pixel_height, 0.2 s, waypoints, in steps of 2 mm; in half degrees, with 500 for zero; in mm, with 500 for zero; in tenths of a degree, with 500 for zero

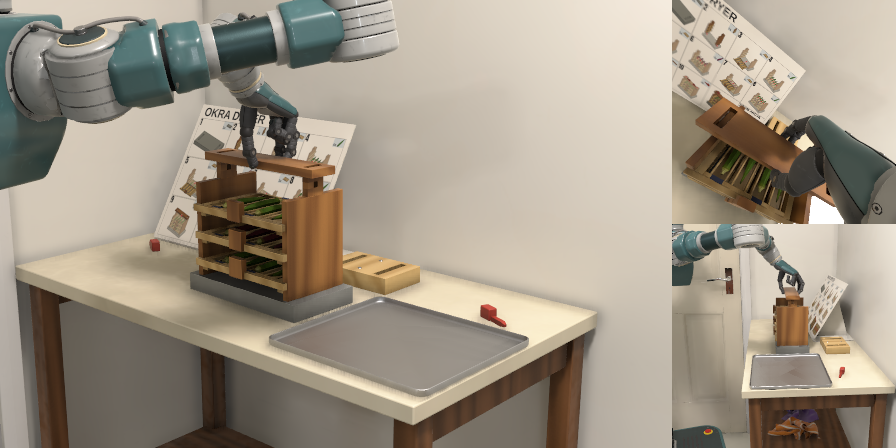R -119 320 1678, -3 100 1, 67 2 74, 50, tips 15 23 124, 23 89 126, 6 88 125, -10 43 56, -22 42 51. Base. Camera 1342, 0 25 97, 100 0 0

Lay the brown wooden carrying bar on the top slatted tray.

R263159510500500500485t500510498i500498500m500494499r500500500l500500500 B500500500
